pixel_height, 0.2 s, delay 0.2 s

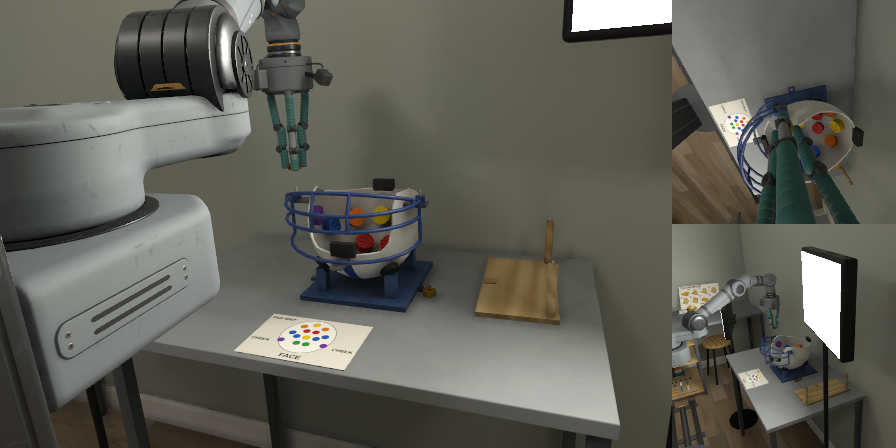R -95 165 999, 0 100 0, -13 0 99, 24. Base. Camera 437, -2 29 96, 100 7 0

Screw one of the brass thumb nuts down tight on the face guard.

R294166262500499500488
